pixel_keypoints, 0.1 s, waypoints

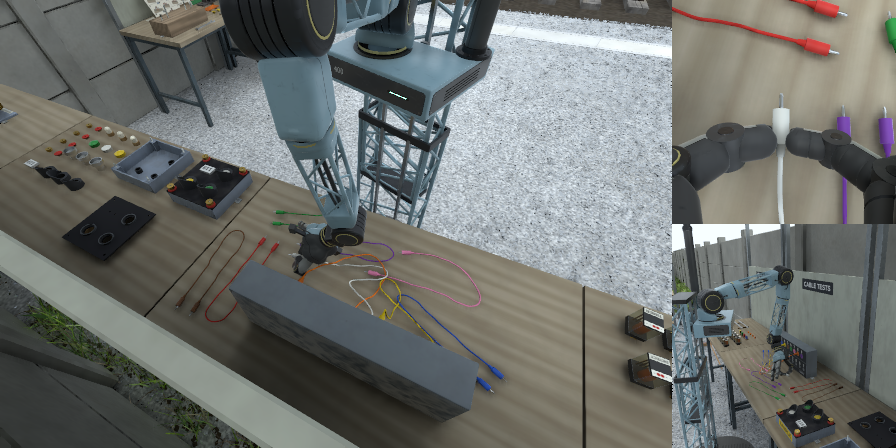R -115 99 952, -53 35 77, 25 -81 53, 6, tips 0 -18 159, 30 105 172, 0 11 161, -30 103 172. Camera 855, -3 -62 -78

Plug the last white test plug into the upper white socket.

R484505451464533452464525447t500509495i500502498m500487493r500492504
